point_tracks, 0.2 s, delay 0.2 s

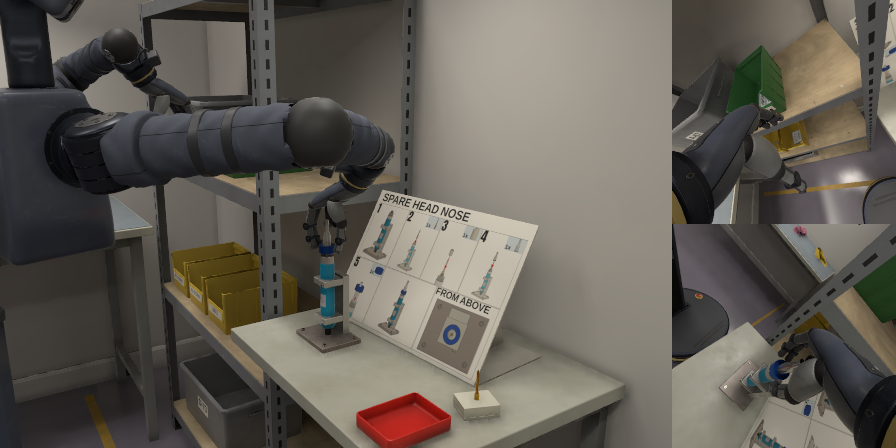R -17 40 1194, 0 97 24, -73 -16 66, 41, tips 15 19 124, 24 75 125, 6 75 125, -10 39 64, -22 39 59. L -361 -195 1366, 1 97 24, -71 18 -68, 96, tips 15 12 123, 21 -106 124, 4 -106 125, -13 -107 122, -28 -104 102. Base. Camera 532, -1 -97 -25
0: (325.7, 183.0, 1.166)
1: (337.6, 246.2, 1.174)
2: (315.1, 240.6, 1.214)
3: (0.015, 0.019, 0.124)
4: (0.024, 0.075, 0.125)
5: (0.006, 0.075, 0.125)
6: (-0.010, 0.039, 0.064)
7: (-0.022, 0.039, 0.059)
10: (170.6, 81.2, 1.337)
11: (150.8, 138.1, 1.326)
12: (196.7, 134.1, 1.406)
13: (0.015, 0.012, 0.123)
14: (0.021, -0.106, 0.124)
15: (0.004, -0.106, 0.125)
16: (-0.013, -0.107, 0.122)
17: (-0.028, -0.104, 0.102)
base: (0.000, 0.000, 0.000)

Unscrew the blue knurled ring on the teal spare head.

0: (325.1, 183.0, 1.165)
1: (327.1, 247.6, 1.165)
2: (324.1, 239.1, 1.224)
4: (0.024, 0.076, 0.126)
6: (-0.010, 0.040, 0.066)
7: (-0.021, 0.039, 0.059)
10: (170.6, 81.2, 1.337)
11: (150.8, 138.1, 1.326)
12: (196.7, 134.0, 1.406)
